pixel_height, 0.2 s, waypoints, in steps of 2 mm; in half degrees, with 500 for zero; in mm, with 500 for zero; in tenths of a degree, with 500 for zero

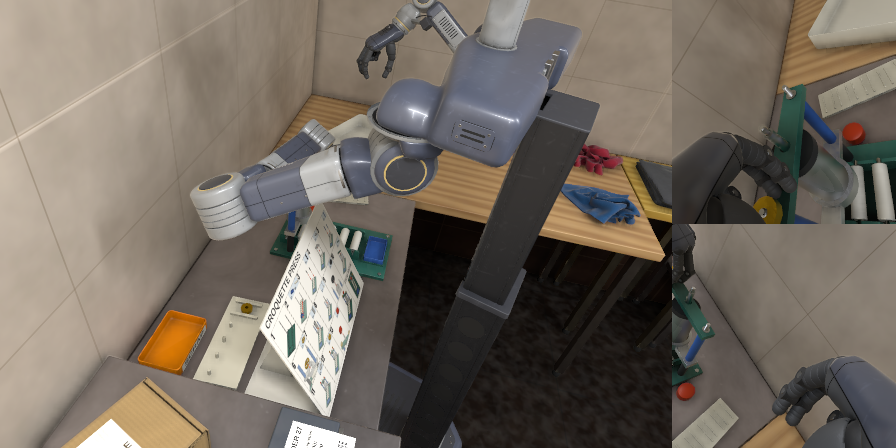R 171 507 1333, 0 100 0, -97 0 -24, 42, tips 15 18 125, 24 76 125, 7 75 125, -10 41 66, -22 39 59. L -12 698 991, 0 100 0, 29 0 -96, 43, tips 15 -19 125, 24 -75 126, 6 -78 126, -10 -40 66, -21 -39 59. Base. Camera 1744, 7 63 77, 99 -10 0

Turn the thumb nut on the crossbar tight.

R375072619500500500501t500500500i500500501m500500500r500500500l500500500 L301194523500501500496t500500500i500499500m499507499r500500499l500500500 B500500500
